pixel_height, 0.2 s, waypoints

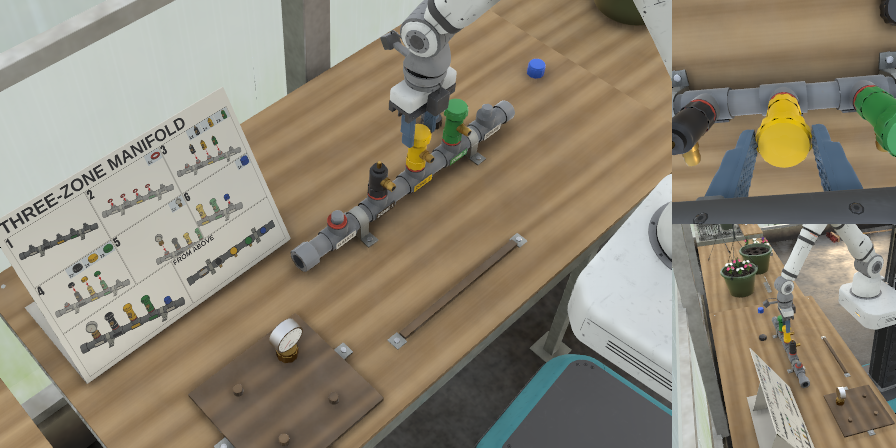R 140 1076 1039, 0 100 -1, 74 0 68, 43. Base. Camera 1228, 0 79 61, 100 0 0

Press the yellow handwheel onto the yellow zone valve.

R417135140500500500489 B500500500
